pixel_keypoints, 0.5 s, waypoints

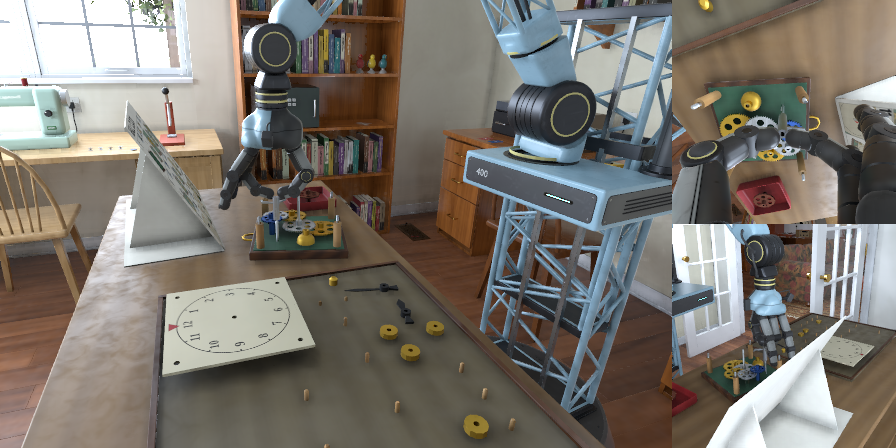R -123 -55 865, -3 91 40, -100 -3 1, 6, tips 0 -17 158, 30 95 176, 0 12 160, -30 96 176. Base. Camera 396, 2 -93 -38

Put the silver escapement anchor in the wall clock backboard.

R437378503444465503434464503t500504498i500500500m500494497r500500500 B500500500
